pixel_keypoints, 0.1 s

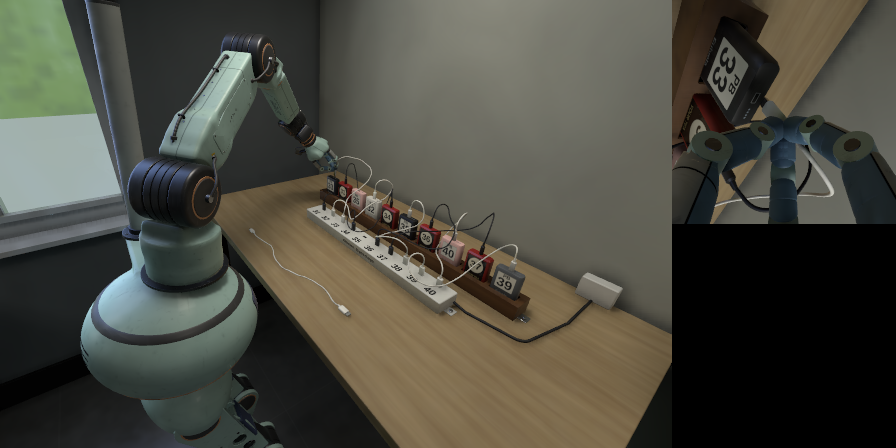R -12 -225 1265, 55 49 68, 62 -78 7, 0, tips 0 -8 148, 6 3 147, -6 3 147. Base. Camera 556, 3 -88 -48

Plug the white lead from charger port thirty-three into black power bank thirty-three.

R478386501494418501498413501t500508496i491495495m509496495
